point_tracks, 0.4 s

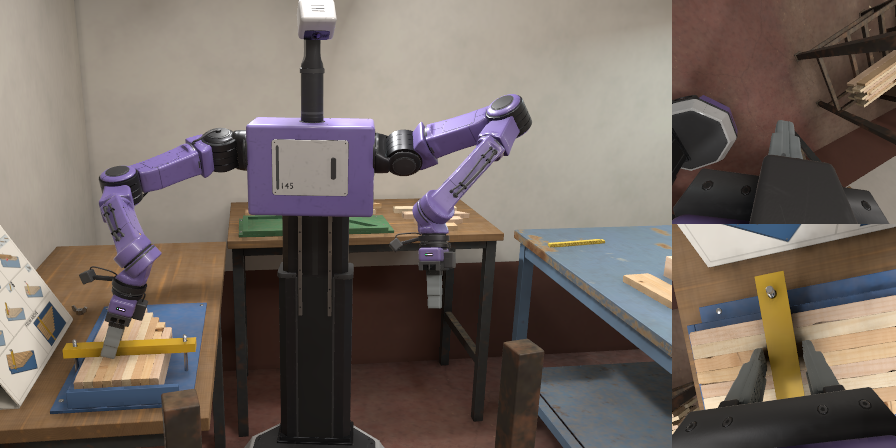R -474 257 1413, -33 92 22, -13 -27 95, 46. L 222 177 1503, 1 100 -6, -37 -6 -93, 0. Base. Camera 1530, 1 -96 -27
0: (125.5, 293.9, 1.387)
1: (107.5, 351.9, 1.382)
2: (113.5, 338.0, 1.445)
10: (433.1, 248.4, 1.511)
11: (432.8, 302.1, 1.494)
12: (434.9, 301.6, 1.512)
base: (0.000, 0.000, 0.000)

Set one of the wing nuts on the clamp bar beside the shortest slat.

0: (118.8, 271.2, 1.419)
1: (98.9, 328.0, 1.403)
2: (106.4, 317.8, 1.468)
10: (433.1, 248.4, 1.511)
11: (432.9, 302.1, 1.494)
12: (435.0, 301.6, 1.512)
